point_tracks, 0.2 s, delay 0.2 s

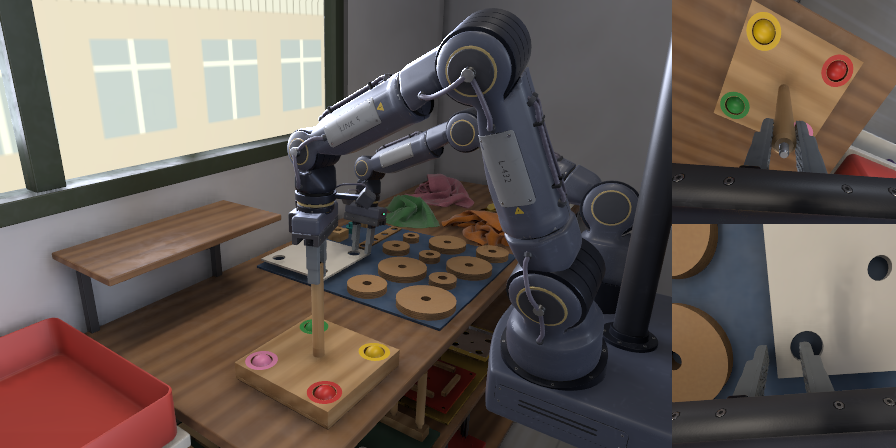R 72 66 1428, -10 98 20, -80 -20 56, 32. L -34 87 898, 0 94 33, -29 32 -90, 21. Base. Camera 591, 0 -94 -34
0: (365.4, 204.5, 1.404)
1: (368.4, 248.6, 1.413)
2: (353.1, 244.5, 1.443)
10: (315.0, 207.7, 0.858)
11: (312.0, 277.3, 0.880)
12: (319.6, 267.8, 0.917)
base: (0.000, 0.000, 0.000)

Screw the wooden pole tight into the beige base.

10: (315.4, 208.3, 0.858)
11: (307.1, 274.6, 0.892)
12: (325.8, 271.3, 0.904)
